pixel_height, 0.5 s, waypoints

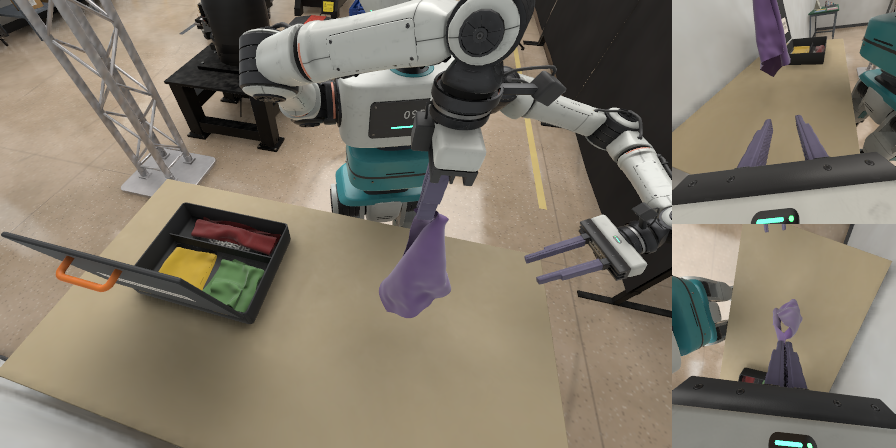R 133 362 305, 0 100 0, -14 0 -99, 2. L 443 610 334, -87 48 -9, -10 1 99, 43. Base. Camera 780, -2 79 61, 100 2 0

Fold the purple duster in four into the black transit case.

R432193443500474500501 L534264174501500506501 B500500500
